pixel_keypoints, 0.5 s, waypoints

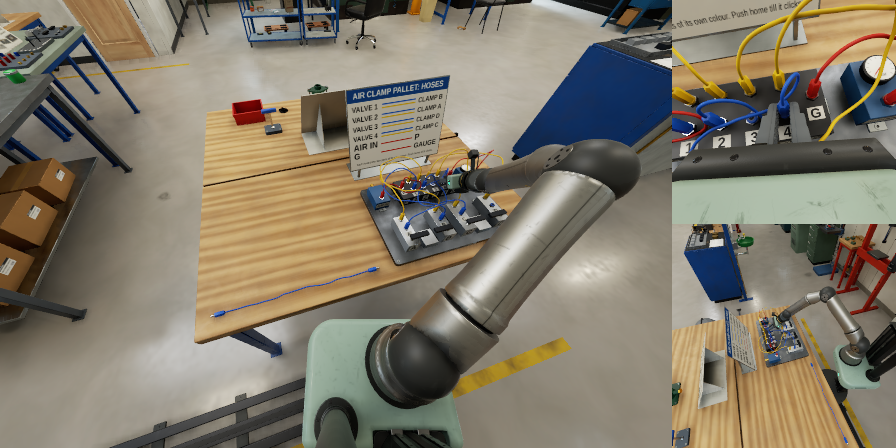R 437 -176 897, -15 -20 97, 98 -16 11, 13. Base. Head 0 55. Camera 714, 0 -58 -82

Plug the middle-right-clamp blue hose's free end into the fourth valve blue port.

R628434500602435500612432501 B500500500
